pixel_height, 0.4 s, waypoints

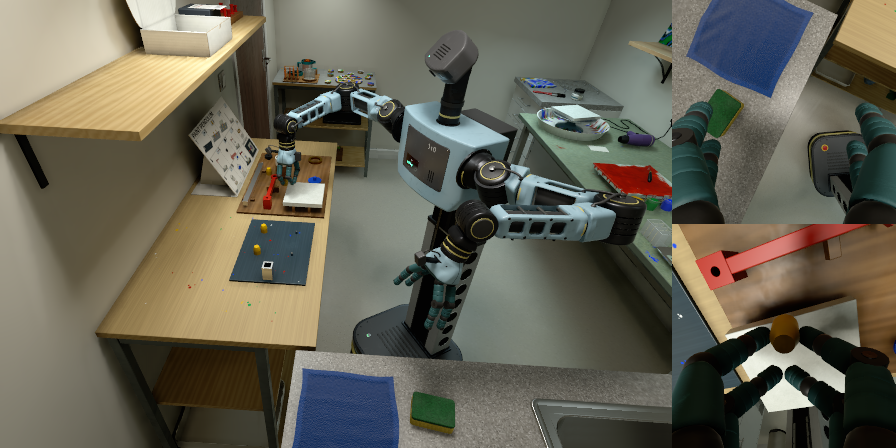R -153 779 1293, 2 100 -8, 34 7 94, 19, tips 19 -17 131, 19 18 131, -19 8 128, -19 -9 128. L 208 647 579, -39 91 -16, -37 0 93, 112, tips 19 66 131, 19 -66 131, -19 -66 131, -19 66 131. Base. Camera 886, 2 60 80, 100 -4 0

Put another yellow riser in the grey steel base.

R293204098499441500486t500506498i500490497m500500499r500499500 L418300239500500500500 B500500500
